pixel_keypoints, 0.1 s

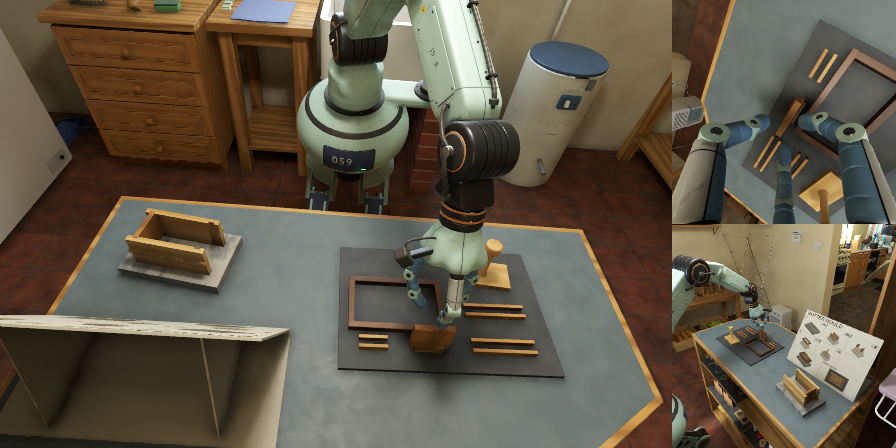R 159 129 616, -6 88 47, 4 -47 88, 38, tips 0 -27 147, 24 13 146, -23 14 147. Base. Camera 655, 3 -68 -73

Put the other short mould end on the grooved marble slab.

R618529509606645512599611505t500500500i500500500m500500500 B500500500
